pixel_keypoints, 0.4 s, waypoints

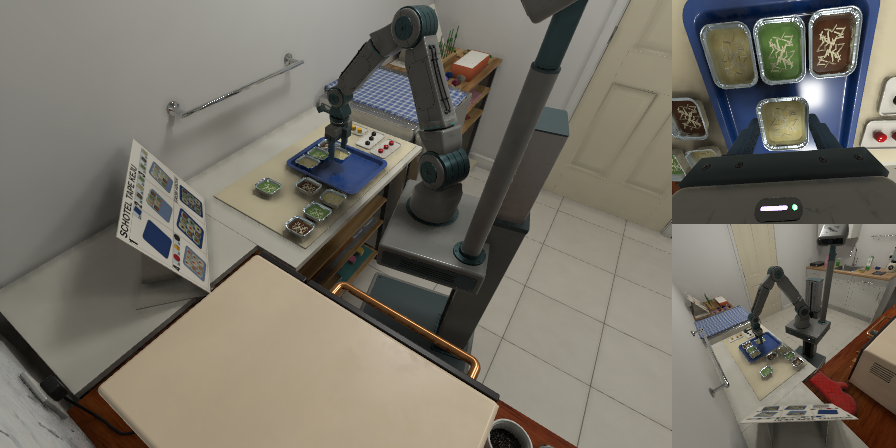R 7 -275 1435, -3 72 69, 58 -55 60, 69. Base. Camera 872, 3 -72 -69

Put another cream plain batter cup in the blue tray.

R502351505495400507506387502 B500500500
